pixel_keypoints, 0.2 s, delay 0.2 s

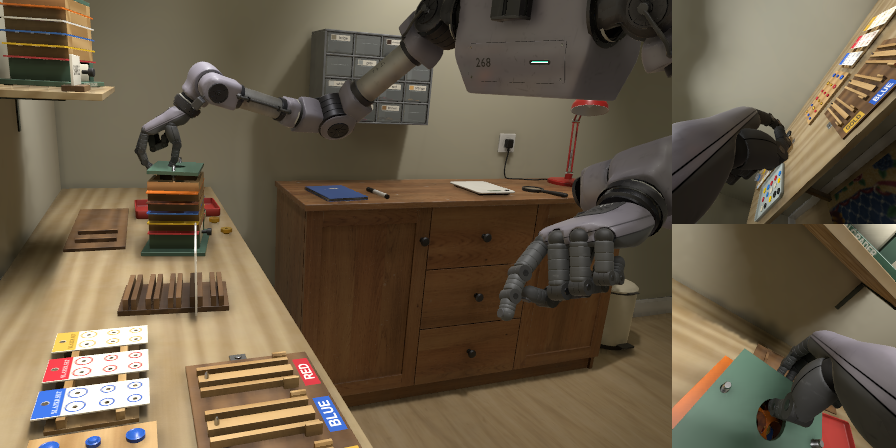R -409 -137 1228, -6 97 25, -99 -2 -16, 31, tips 15 23 124, 22 69 125, 5 69 125, -12 41 57, -27 38 53. L 216 98 503, -22 94 -26, 86 31 41, 0, tips 32 -78 94, 26 -110 121, 5 -40 64, -11 -38 59, -27 -36 54. Base. Camera 396, 5 -97 -26

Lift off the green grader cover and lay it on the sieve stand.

R320297473331378473314378475t502520495i499489497m500490497r500501499l500501499 L737476500t500500500i500501500m500500501r500500500l500500500 B500500500
